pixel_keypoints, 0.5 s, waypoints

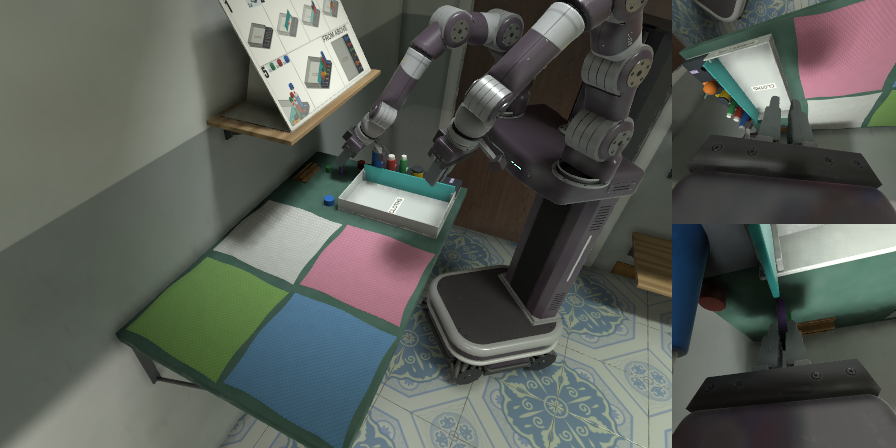R 17 -205 1269, -51 46 73, -46 57 -68, 12. L 224 -106 891, -21 52 83, -80 40 -45, 15. Base. Camera 704, -1 -77 -64

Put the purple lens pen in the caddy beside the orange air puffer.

R529356468509389467505394472 L622373500592432500603424500
